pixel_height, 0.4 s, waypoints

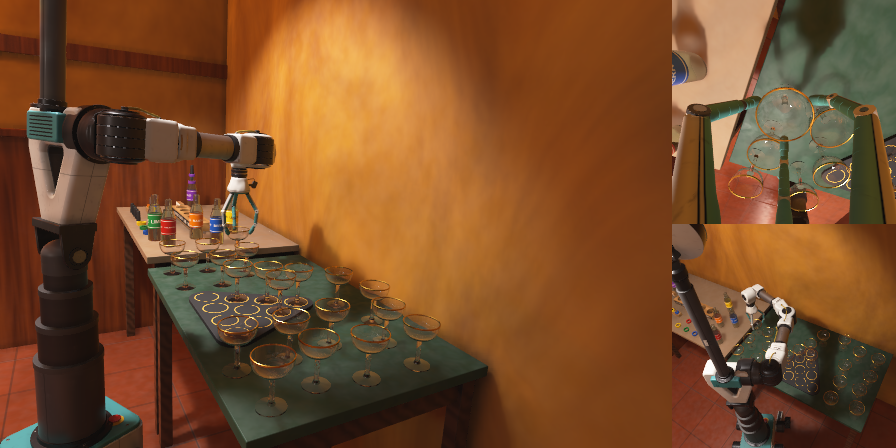R -348 390 1647, -1 100 0, 43 0 -90, 80, tips 0 -45 199, 41 24 200, -40 23 199. Base. Camera 534, 1 20 98, 100 -7 0

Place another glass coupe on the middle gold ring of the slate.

R237207231500503500485t500512499i483489498m515491498 B500500500
